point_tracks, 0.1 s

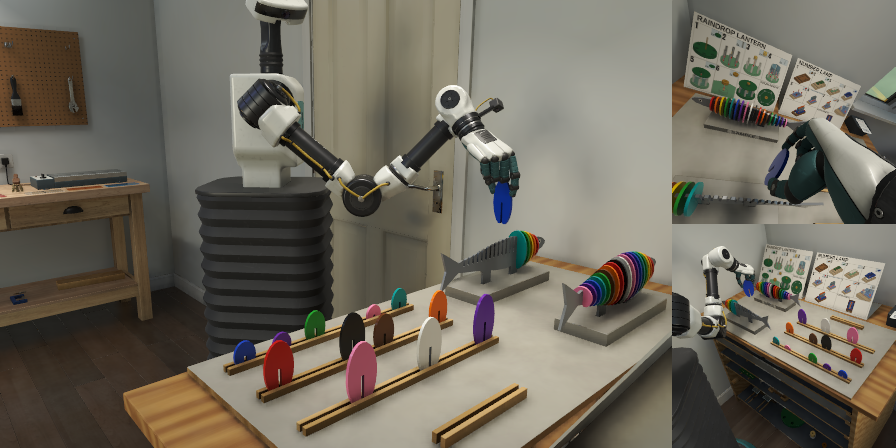R 365 -76 1144, 23 94 26, 38 16 -91, 30, tips 15 16 124, 15 76 125, 6 45 63, -10 42 56, -22 42 51. Base. Camera 439, -1 -98 -22
0: (493.5, 134.4, 1.113)
1: (494.5, 187.2, 1.167)
2: (509.8, 189.5, 1.121)
3: (0.015, 0.016, 0.124)
4: (0.015, 0.076, 0.125)
5: (0.006, 0.045, 0.063)
6: (-0.010, 0.042, 0.056)
7: (-0.022, 0.042, 0.051)
base: (0.000, 0.000, 0.000)

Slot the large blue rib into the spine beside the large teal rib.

0: (504.3, 130.7, 1.160)
1: (504.4, 181.7, 1.211)
2: (516.7, 182.9, 1.182)
3: (0.016, 0.028, 0.122)
4: (0.016, 0.065, 0.123)
6: (-0.011, 0.042, 0.056)
